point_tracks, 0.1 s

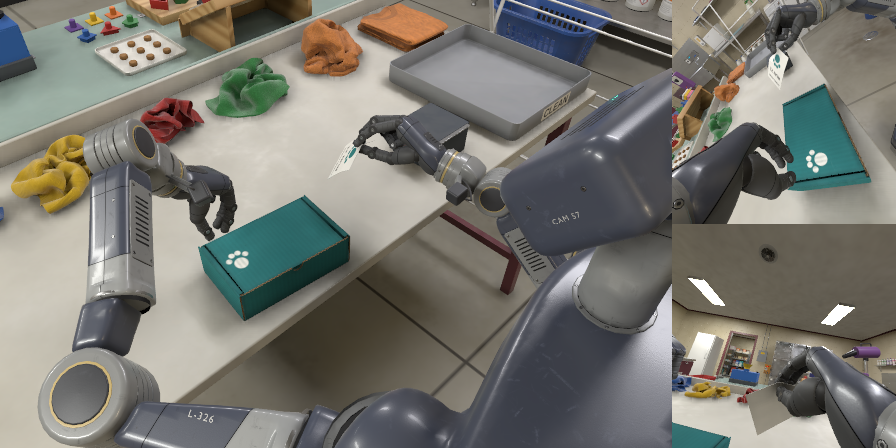R 48 -131 978, -88 12 47, -24 -95 -20, 0, tips 15 47 122, 23 58 125, 6 59 124, -10 43 56, -22 42 51. L -194 7 907, -2 74 67, -56 55 -62, 10, tips 15 -34 125, 23 -59 125, 6 -59 125, -10 -40 66, -22 -39 60. Base. Camera 1555, 0 -72 -69
0: (429.2, 134.0, 0.922)
1: (364.3, 152.9, 0.980)
2: (361.6, 141.6, 0.976)
3: (0.015, 0.047, 0.122)
4: (0.023, 0.058, 0.125)
5: (0.006, 0.059, 0.124)
6: (-0.010, 0.043, 0.056)
7: (-0.022, 0.042, 0.051)
10: (203.7, 166.6, 0.826)
11: (207.4, 232.4, 0.897)
12: (220.6, 221.9, 0.916)
13: (0.015, -0.034, 0.125)
14: (0.023, -0.059, 0.125)
15: (0.006, -0.059, 0.125)
16: (-0.010, -0.040, 0.066)
17: (-0.022, -0.039, 0.060)
base: (0.000, 0.000, 0.000)

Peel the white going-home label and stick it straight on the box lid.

0: (410.4, 141.4, 0.905)
1: (345.7, 160.3, 0.964)
2: (343.3, 148.8, 0.961)
3: (0.016, 0.050, 0.121)
4: (0.023, 0.056, 0.124)
5: (0.006, 0.058, 0.123)
7: (-0.021, 0.042, 0.051)
10: (203.5, 166.7, 0.826)
11: (207.2, 232.6, 0.897)
12: (220.6, 222.0, 0.916)
15: (0.006, -0.060, 0.125)
16: (-0.010, -0.040, 0.067)
17: (-0.021, -0.038, 0.060)
